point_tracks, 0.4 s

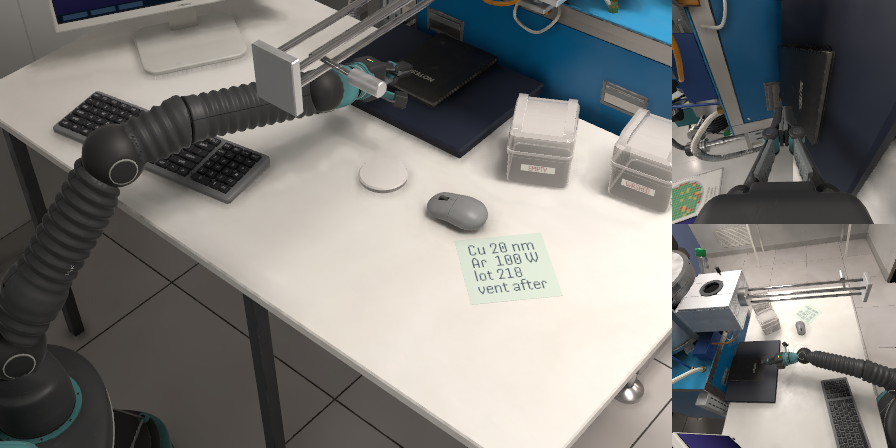R 129 -300 1986, 66 -27 70, -16 86 48, 0. Camera 1218, -4 -73 -68
0: (361.9, 78.8, 1.902)
1: (402.8, 63.4, 1.981)
2: (400.8, 73.1, 1.991)

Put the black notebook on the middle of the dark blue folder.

0: (370.4, 76.7, 1.930)
1: (411.7, 69.0, 2.012)
2: (408.8, 78.5, 2.020)
